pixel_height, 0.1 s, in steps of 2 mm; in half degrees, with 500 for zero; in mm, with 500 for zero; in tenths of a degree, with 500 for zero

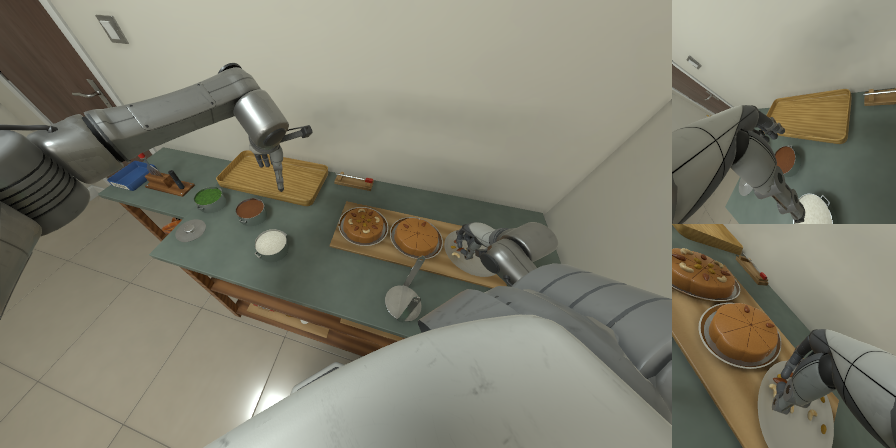R 410 622 392, 1 100 1, -8 -1 100, 0, tips 18 40 122, 19 63 123, 7 49 68, -11 47 61. L -173 414 521, 0 100 0, 46 0 -89, 104, tips 9 10 133, 25 -112 135, 7 -113 135, -11 -113 131. Base. Camera 1504, 0 78 63, 100 0 0

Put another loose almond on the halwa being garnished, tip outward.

R444244441499472501500t500505498i500496498m500500501r500500500 L275173545500500500500 B500500500
